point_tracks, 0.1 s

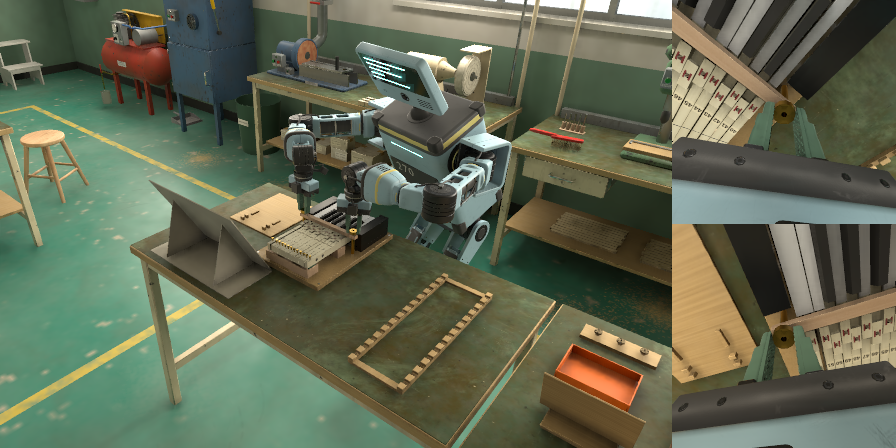R -117 -57 1914, -1 86 50, 71 36 -61, 24. L 59 18 1788, -2 86 50, 98 12 -17, 24. Base. Camera 1032, 1 -86 -50
0: (302.5, 177.4, 1.853)
1: (299.0, 205.2, 1.927)
2: (307.1, 209.4, 1.900)
10: (353.7, 197.1, 1.728)
11: (358.8, 229.2, 1.785)
12: (346.1, 227.6, 1.792)
base: (0.000, 0.000, 0.000)

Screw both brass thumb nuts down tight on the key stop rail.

0: (302.2, 177.4, 1.853)
1: (302.3, 206.0, 1.922)
2: (303.3, 208.6, 1.905)
10: (353.7, 197.1, 1.728)
11: (354.7, 229.4, 1.783)
12: (350.2, 227.4, 1.794)
